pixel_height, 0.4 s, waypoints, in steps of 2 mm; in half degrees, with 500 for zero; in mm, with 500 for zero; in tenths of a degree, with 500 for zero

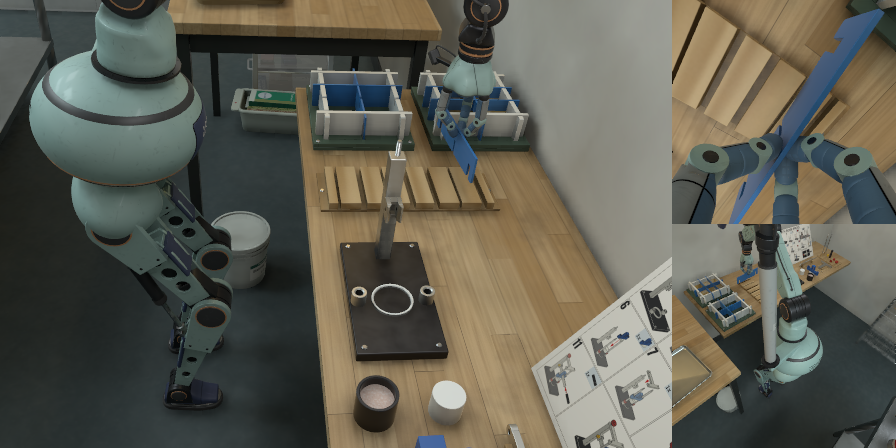R 279 640 1067, 1 100 -1, 99 -1 17, 0, tips 0 -9 146, 5 5 145, -5 5 145. Base. Camera 1556, 4 64 77, 100 -7 0

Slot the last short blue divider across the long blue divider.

R426108459500448501532t500526482i471482473m529482472 B500500500
